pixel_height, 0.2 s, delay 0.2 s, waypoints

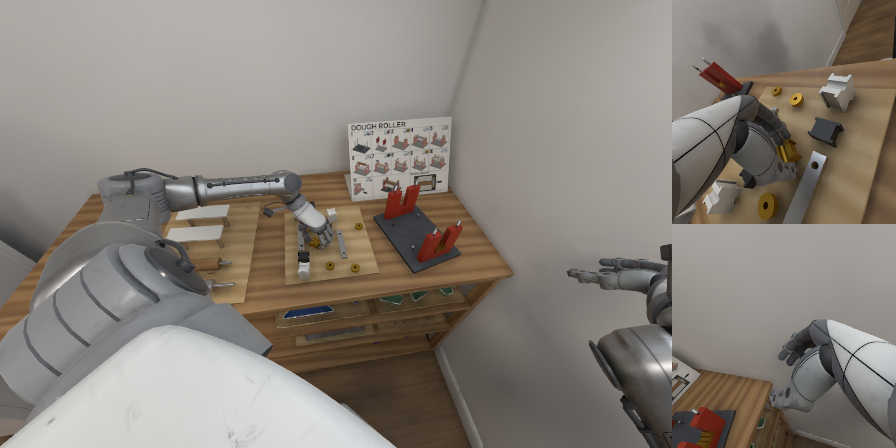R 465 381 240, -11 70 70, 99 1 15, 50, tips 13 18 134, 25 84 135, 6 84 136, -11 84 132. L -73 660 529, 1 100 3, -89 -1 46, 38, tips 14 -23 134, 25 -77 135, 7 -77 136, -12 -78 131. Base. Head 36 47. Camera 689, 0 73 68, 100 0 0

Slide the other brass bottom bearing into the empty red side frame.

R593269308500500500499t500500500i500500500m500499500r500500500 L314241027500501499490t501494501i500507500m500505500r501507500 B500500500 E499500
